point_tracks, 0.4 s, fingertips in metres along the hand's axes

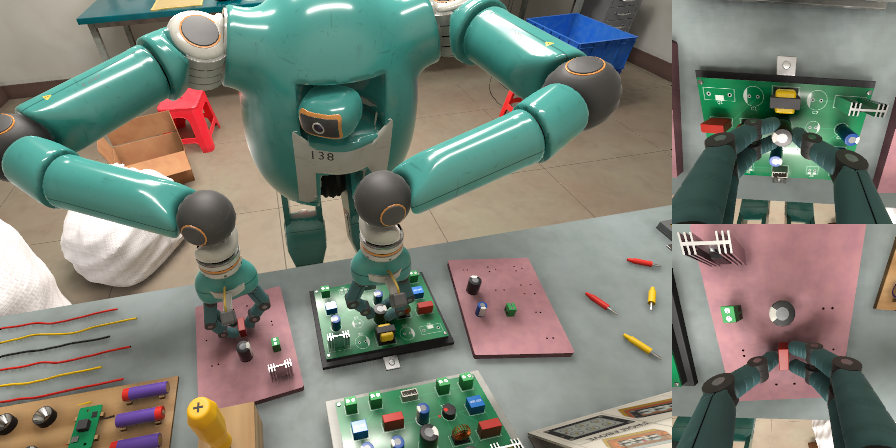R -159 166 660, 2 74 67, -96 21 -20, 9, tips 0 -14 145, 12 13 147, -12 12 147. L 72 142 655, 6 74 67, -98 17 -11, 11, tips 0 15 145, 12 -12 146, -12 -14 146. Base. Camera 594, -4 -74 -67
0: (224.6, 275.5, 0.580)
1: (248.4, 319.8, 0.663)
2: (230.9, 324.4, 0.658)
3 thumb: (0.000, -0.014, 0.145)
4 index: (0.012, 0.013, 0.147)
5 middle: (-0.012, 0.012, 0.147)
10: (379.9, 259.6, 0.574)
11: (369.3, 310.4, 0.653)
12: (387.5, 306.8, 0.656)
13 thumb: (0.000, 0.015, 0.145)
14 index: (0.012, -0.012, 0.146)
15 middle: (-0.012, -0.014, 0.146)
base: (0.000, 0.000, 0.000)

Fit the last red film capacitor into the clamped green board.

0: (224.6, 276.1, 0.579)
1: (245.6, 321.0, 0.662)
2: (233.6, 324.1, 0.658)
3 thumb: (0.000, -0.002, 0.140)
4 index: (0.012, 0.003, 0.142)
5 middle: (-0.012, 0.002, 0.142)
10: (380.7, 258.5, 0.572)
11: (373.3, 308.7, 0.652)
12: (385.0, 306.4, 0.654)
13 thumb: (0.000, -0.001, 0.138)
14 index: (0.012, 0.000, 0.141)
15 middle: (-0.012, 0.000, 0.141)
